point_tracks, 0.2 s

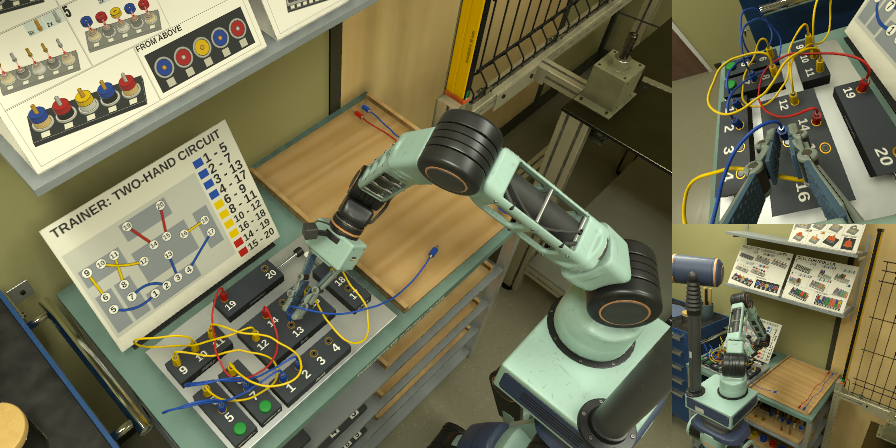R -79 163 1272, -51 82 26, -70 -57 42, 13. Base. Camera 1208, 1 -61 -80
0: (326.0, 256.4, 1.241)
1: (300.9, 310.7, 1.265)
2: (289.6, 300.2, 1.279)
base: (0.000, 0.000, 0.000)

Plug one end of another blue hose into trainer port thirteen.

0: (326.3, 258.5, 1.246)
1: (298.8, 310.3, 1.273)
2: (291.9, 303.9, 1.281)
